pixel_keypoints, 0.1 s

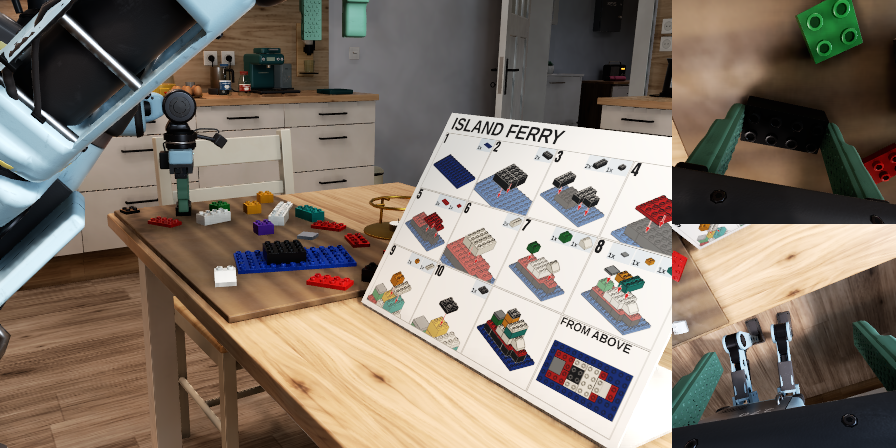R -5 -193 637, 0 97 25, 35 23 -91, 110. L -330 -46 1420, 0 97 24, 19 24 -95, 63. Base. Camera 341, 0 -97 -25

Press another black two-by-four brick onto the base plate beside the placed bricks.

R494084501 L345383499348470503349461495
